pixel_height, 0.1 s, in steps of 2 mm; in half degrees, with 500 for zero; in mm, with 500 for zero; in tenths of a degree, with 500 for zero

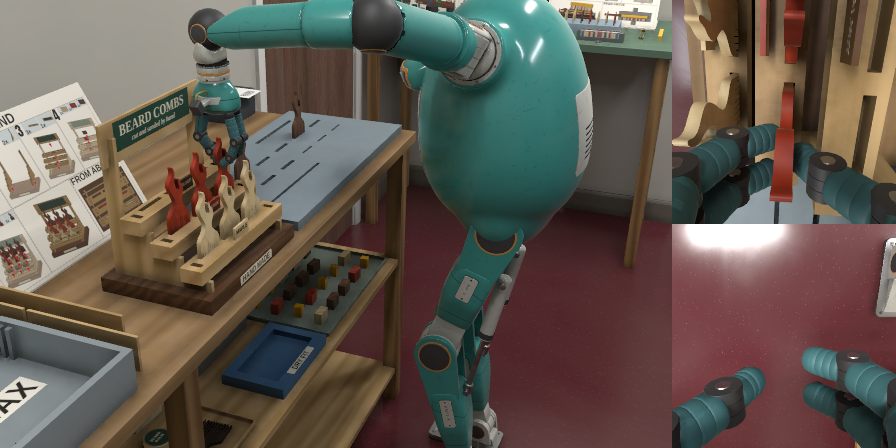R 469 1094 2164, -1 100 2, -38 2 -92, 21, tips 0 -20 146, 12 18 146, -12 18 146. L -213 543 1433, 3 100 0, -92 3 39, 2, tips 0 10 145, 12 -9 146, -12 -9 147. Base. Camera 1586, 0 43 90, 100 1 0

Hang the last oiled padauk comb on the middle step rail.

R497243246500500500501t500500500i500500500m500500500 L221157520500500500498t500501500i500499500m500499500
